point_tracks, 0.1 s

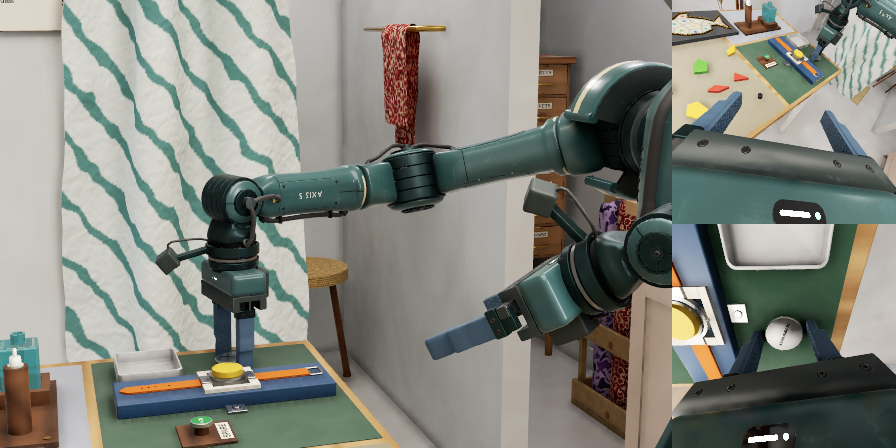R -135 173 1323, -1 98 18, -48 -16 86, 60. L 128 95 947, -70 37 60, 56 -24 80, 110. Base. Camera 433, -1 -98 -19
0: (231.7, 265.5, 1.302)
1: (244.9, 362.9, 1.288)
2: (221.2, 346.2, 1.358)
10: (578.4, 280.0, 0.875)
11: (499.8, 302.4, 0.999)
12: (437.5, 346.3, 0.895)
base: (0.000, 0.000, 0.000)

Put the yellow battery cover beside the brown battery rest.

0: (231.3, 251.0, 1.297)
1: (244.5, 348.6, 1.284)
2: (220.6, 332.6, 1.354)
10: (578.3, 280.0, 0.875)
11: (499.6, 302.5, 0.999)
12: (437.4, 346.3, 0.895)
